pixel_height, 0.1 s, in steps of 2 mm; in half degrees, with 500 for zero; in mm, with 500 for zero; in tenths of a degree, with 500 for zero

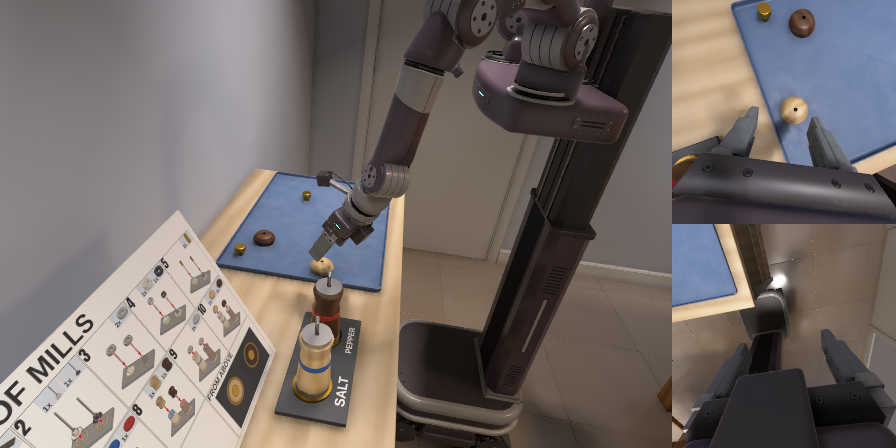R 286 367 1285, 0 100 0, 16 0 99, 94. L 21 496 720, -39 87 31, 62 0 78, 64. Base. Camera 1431, 4 52 85, 100 -8 0

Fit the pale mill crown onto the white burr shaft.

R419111532500500500500 L323243460501506501500 B500500500
